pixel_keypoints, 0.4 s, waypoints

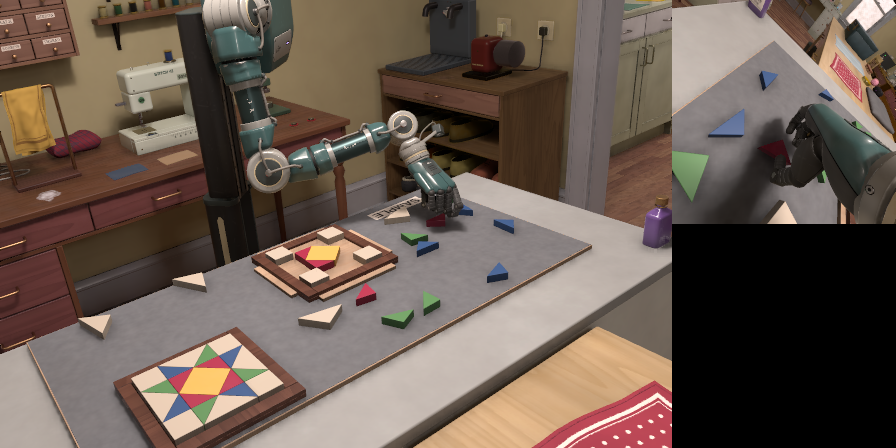R 244 -19 1478, 9 90 43, 61 29 -73, 22, tips 16 21 106, 17 73 107, 6 44 74, -10 40 66, -21 39 59. Base. Camera 664, -9 -90 -42

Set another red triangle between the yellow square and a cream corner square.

R602419503598487502609494505t500500500i500499500m500500500r500500500l500500500 B500500500
